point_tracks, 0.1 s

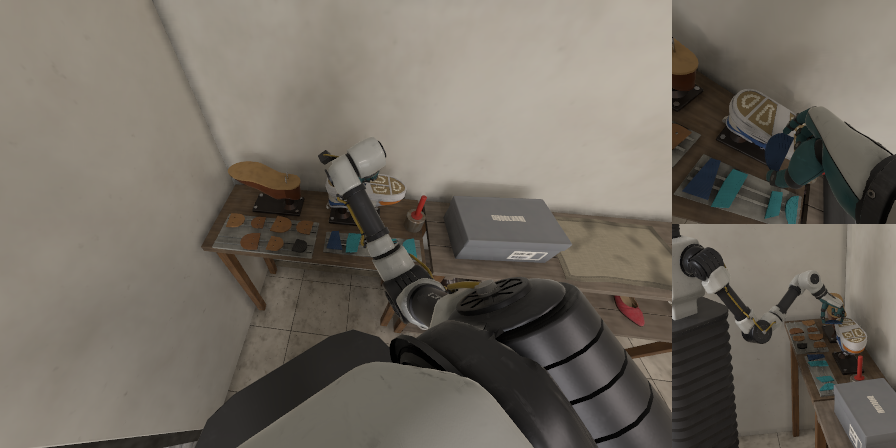R 71 -112 758, 0 62 79, 16 -78 61, 43, tips 15 6 124, 15 85 125, 7 44 65, -10 41 58, -22 41 53. Base. Head -30 52. Camera 754, 0 -62 -79
0: (361.1, 155.3, 0.663)
1: (356.7, 194.5, 0.738)
2: (358.8, 180.6, 0.777)
3: (0.015, 0.006, 0.124)
4: (0.015, 0.085, 0.125)
5: (0.007, 0.044, 0.065)
6: (-0.010, 0.041, 0.058)
7: (-0.022, 0.041, 0.053)
base: (0.000, 0.000, 0.000)
head: (-0.520, 0.902)

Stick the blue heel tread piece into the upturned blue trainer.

0: (345.4, 145.9, 0.694)
1: (343.4, 182.8, 0.774)
2: (345.3, 172.7, 0.804)
3: (0.015, 0.013, 0.124)
4: (0.015, 0.079, 0.125)
7: (-0.021, 0.041, 0.053)
head: (-0.518, 0.901)
